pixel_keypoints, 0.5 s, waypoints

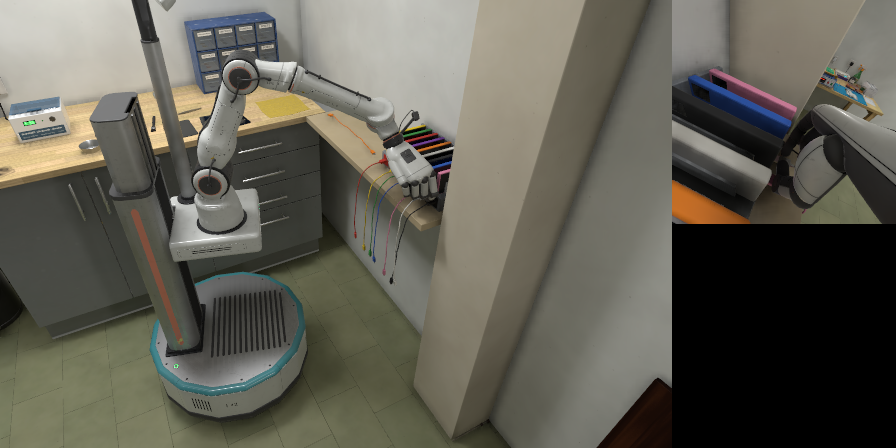R 275 -86 1408, 25 69 68, 47 52 -71, 1, tips 24 50 155, 26 81 158, 9 64 89, -15 61 80, -31 59 72. Base. Camera 1728, -1 -79 -61

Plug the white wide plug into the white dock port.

R581414501584457499586458503t501510495i502490494m500500500r500500500l501500500 B500500500
